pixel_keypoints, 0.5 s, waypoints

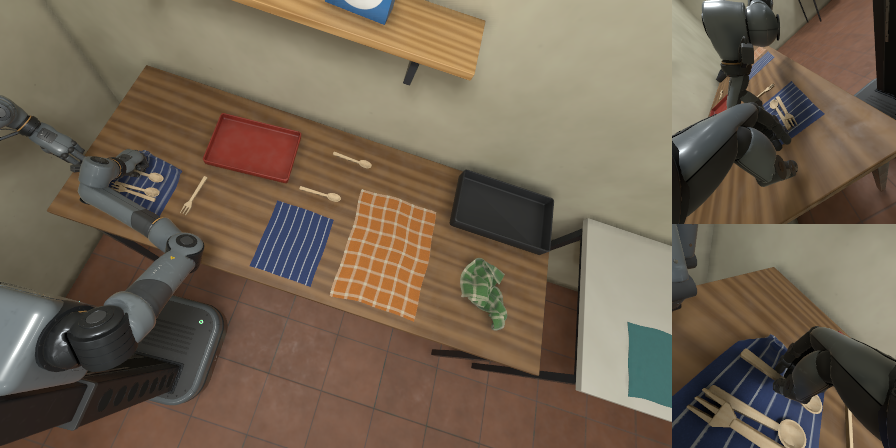R -687 -184 1158, -12 33 94, 25 -90 35, 7, tips 17 35 124, 25 58 124, 6 57 124, -13 42 58. L -862 -205 1099, -10 34 94, -94 -34 2, 26, tips 17 -26 123, 25 -68 124, 6 -68 124, -13 -40 66. Base. Camera 1146, 11 -33 -94

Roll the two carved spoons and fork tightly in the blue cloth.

R281403491298432494299427490t500506498i500498499m500497499r500500500 L214375500232401500246410500t500500500i500500500m500499501r500500500 B500500500
